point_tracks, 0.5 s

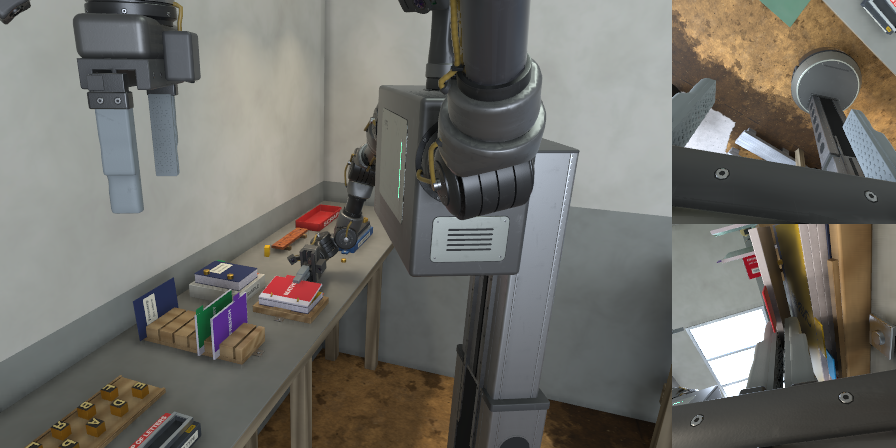R -110 166 1425, -35 46 -82, 5 88 47, 4. L -154 -39 410, -2 95 31, -8 -31 95, 110. Base. Camera 668, 2 -95 -31
0: (312.8, 259.2, 1.522)
1: (296.3, 277.4, 1.419)
2: (297.0, 284.3, 1.430)
10: (132.0, 19.9, 0.372)
11: (167.0, 160.8, 0.472)
12: (123.3, 197.0, 0.349)
base: (0.000, 0.000, 0.000)

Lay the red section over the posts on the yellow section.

0: (312.9, 259.1, 1.523)
1: (296.1, 275.4, 1.416)
2: (297.3, 286.5, 1.434)
10: (131.8, 20.0, 0.372)
11: (166.9, 161.0, 0.471)
12: (123.2, 197.2, 0.349)
